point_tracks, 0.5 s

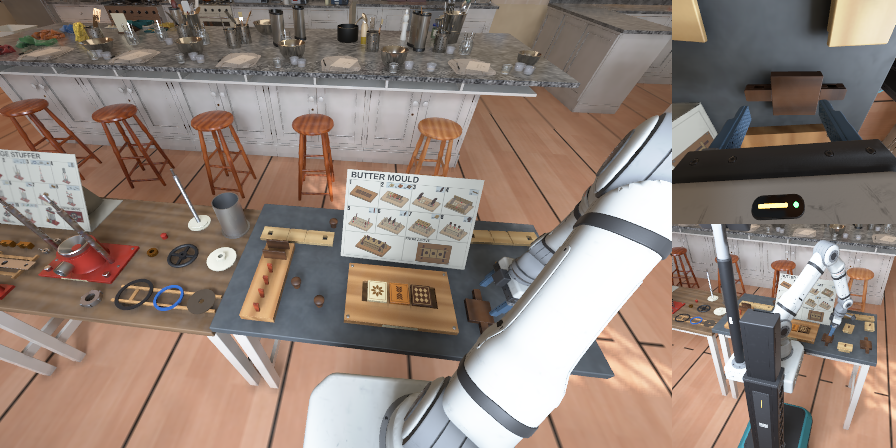R 440 209 766, -23 67 71, -8 72 -69, 82. Base. Camera 1563, 0 -69 -72
0: (518.9, 274.0, 0.680)
1: (483.3, 280.7, 0.801)
2: (494.9, 313.2, 0.730)
base: (0.000, 0.000, 0.000)

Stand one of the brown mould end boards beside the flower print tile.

0: (573.7, 281.0, 0.672)
1: (524.5, 285.9, 0.790)
2: (541.4, 319.5, 0.719)
